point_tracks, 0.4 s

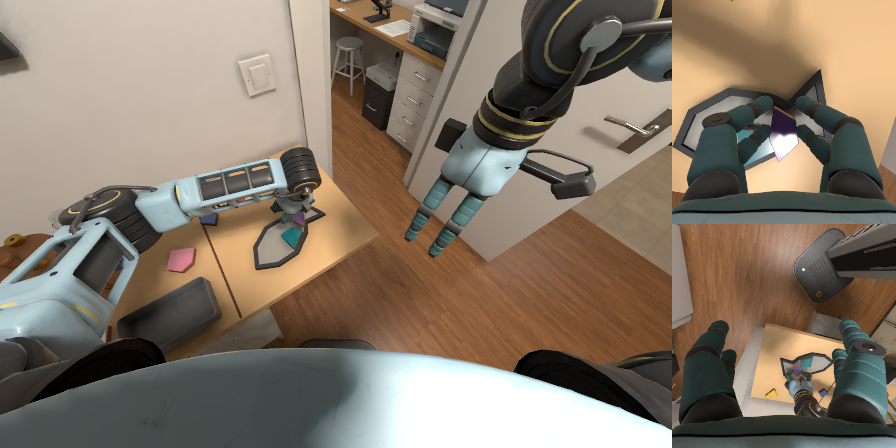R 162 -20 331, 0 53 85, -65 65 -40, 112, tips 19 -66 131, 19 66 131, -19 66 131, -19 -66 131. L -123 -42 626, -26 26 93, 72 -59 36, 23, tips 19 20 131, 19 -20 131, -19 -23 132, -19 22 132. Base. Camera 572, 0 -52 -85
0: (493.2, 141.7, 0.229)
1: (463.4, 183.8, 0.358)
2: (422.8, 239.6, 0.305)
3: (0.019, -0.066, 0.131)
4: (0.019, 0.066, 0.131)
5: (-0.019, 0.066, 0.131)
6: (-0.019, -0.066, 0.131)
10: (294.9, 191.3, 0.515)
11: (297.1, 203.7, 0.634)
12: (284.9, 212.4, 0.619)
13: (0.019, 0.020, 0.131)
14: (0.019, -0.020, 0.131)
15: (-0.019, -0.023, 0.132)
16: (-0.019, 0.022, 0.132)
base: (0.000, 0.000, 0.000)

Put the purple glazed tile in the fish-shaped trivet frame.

0: (493.7, 141.6, 0.230)
1: (463.7, 183.7, 0.358)
2: (423.2, 239.5, 0.305)
10: (292.4, 192.6, 0.519)
11: (294.4, 204.7, 0.639)
12: (282.4, 213.6, 0.623)
15: (-0.019, -0.012, 0.129)
16: (-0.019, 0.013, 0.129)
